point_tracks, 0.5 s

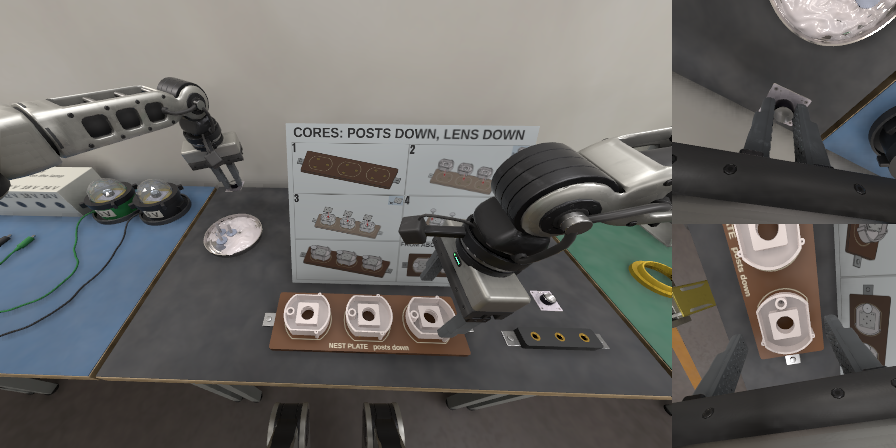R 153 115 337, -10 68 72, -2 -73 69, 77. L -267 -109 576, 3 55 83, -96 25 -13, 19. Base. Head 0 46. Camera 1217, 0 -70 -72
0: (482.7, 252.2, 0.250)
1: (448.5, 333.6, 0.304)
2: (427.0, 271.1, 0.370)
10: (207.7, 140.8, 0.476)
11: (223.3, 182.5, 0.573)
12: (239.0, 179.0, 0.579)
base: (0.000, 0.000, 0.000)
head: (0.001, 0.799)

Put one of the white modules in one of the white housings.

0: (496.2, 250.5, 0.250)
1: (428.5, 326.2, 0.298)
2: (400.5, 260.5, 0.350)
10: (183.5, 157.9, 0.382)
11: (235.5, 202.9, 0.466)
12: (242.6, 196.1, 0.466)
